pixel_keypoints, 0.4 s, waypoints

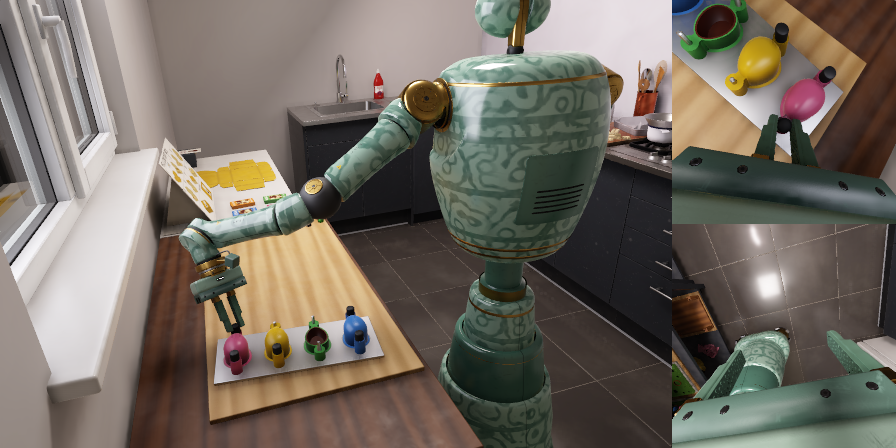R 607 -156 1717, 6 91 40, 96 -16 22, 110. L -229 225 1069, 37 93 -3, -77 29 -57, 18. Base. Camera 695, -6 -91 -40

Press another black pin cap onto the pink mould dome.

R667386499649438500680431500 L379574498388656496408641504 B500500500
